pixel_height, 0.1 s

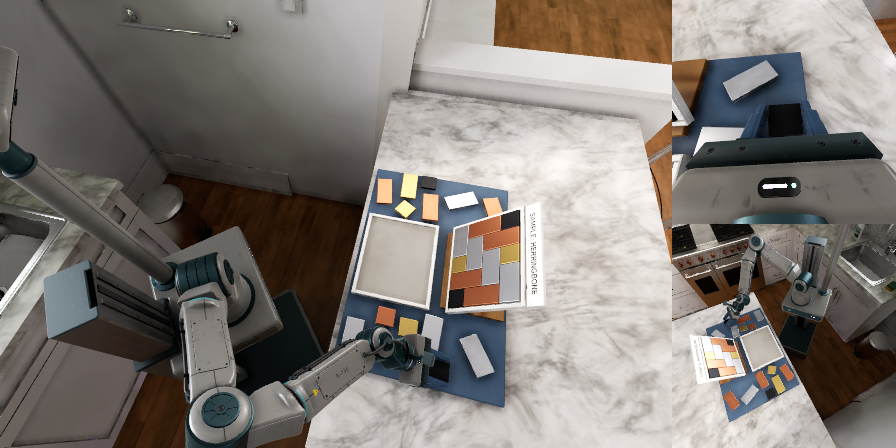R 223 936 100, 78 60 -18, -23 0 -97, 48. Base. Camera 988, -4 87 49, 100 4 0

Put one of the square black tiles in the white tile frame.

R437361075500486500489 B500500500
